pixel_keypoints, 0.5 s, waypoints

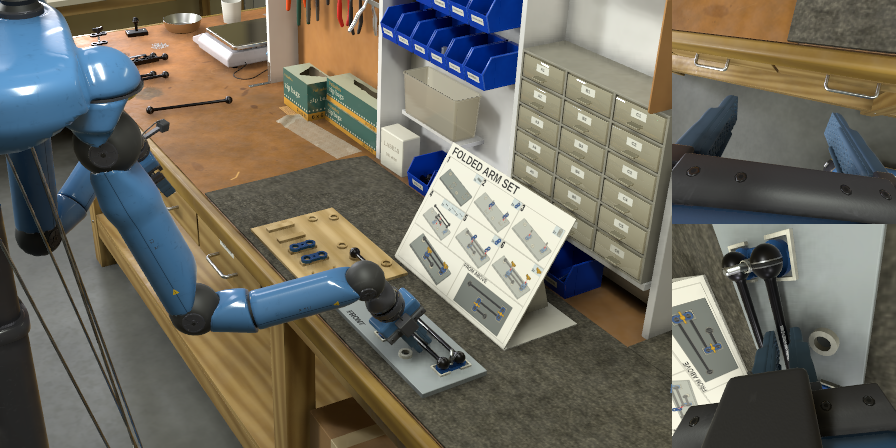R 167 233 1963, 51 58 64, -71 70 -6, 15. L -442 -116 2464, 27 46 85, 52 67 -53, 94. Base. Camera 1192, 0 -87 -48

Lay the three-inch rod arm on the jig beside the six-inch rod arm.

R549608492 L303392500 B500500500
